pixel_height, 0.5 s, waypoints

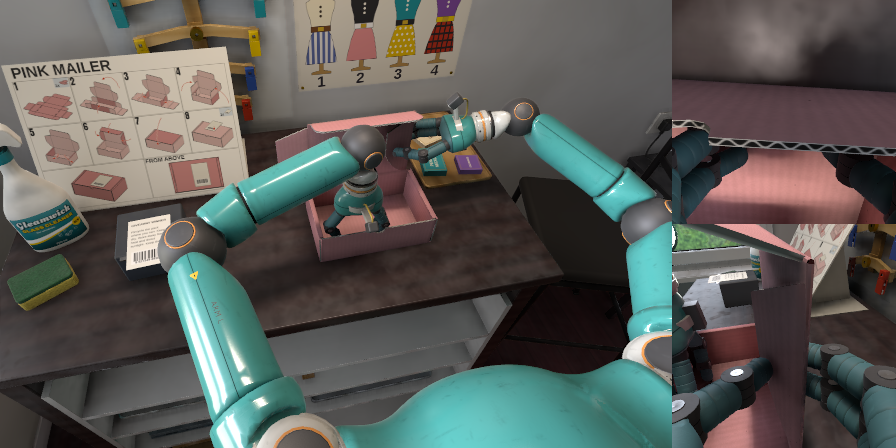R 135 518 665, -96 27 -5, -5 0 100, 13, tips 0 -16 145, 12 13 146, -12 14 146. L 49 642 533, 0 100 7, -97 2 -23, 50, tips 0 34 145, 12 -33 147, -12 -33 146. Base. Camera 662, 1 75 66, 100 -1 0

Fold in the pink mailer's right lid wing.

R407146143500500500541t500475500i500518501m500518500 L354237009499500502503t500500501i500493503m500501500 B500500500
